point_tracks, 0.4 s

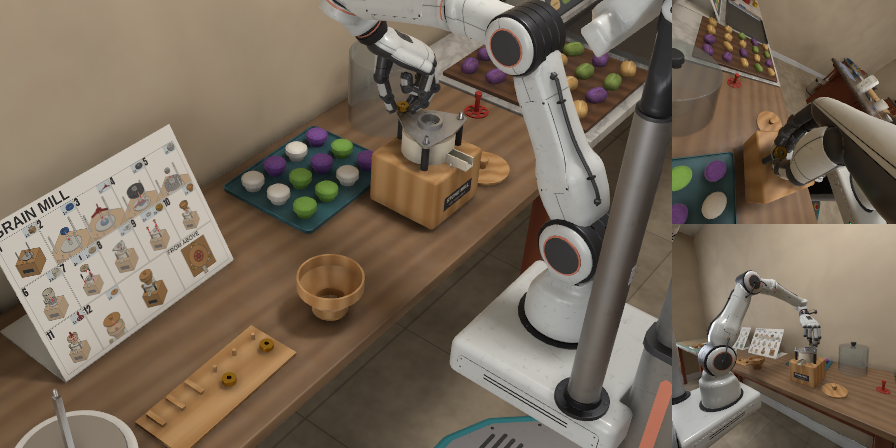R 138 -251 1986, -2 79 62, 97 -14 21, 22, tips 20 45 177, 34 89 178, 8 87 177, -14 58 85, -31 57 77. Base. Camera 1275, 1 -78 -63
0: (404.9, 50.3, 1.912)
1: (391.7, 103.3, 1.982)
2: (410.9, 100.9, 1.991)
3: (0.020, 0.045, 0.177)
4: (0.034, 0.089, 0.178)
5: (0.008, 0.087, 0.177)
6: (-0.014, 0.058, 0.085)
7: (-0.031, 0.057, 0.077)
base: (0.000, 0.000, 0.000)

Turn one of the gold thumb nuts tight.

0: (405.5, 50.6, 1.909)
1: (397.0, 107.0, 1.969)
2: (406.7, 97.3, 1.999)
3: (0.021, 0.043, 0.176)
4: (0.034, 0.090, 0.178)
5: (0.008, 0.089, 0.177)
6: (-0.014, 0.058, 0.088)
7: (-0.030, 0.057, 0.079)
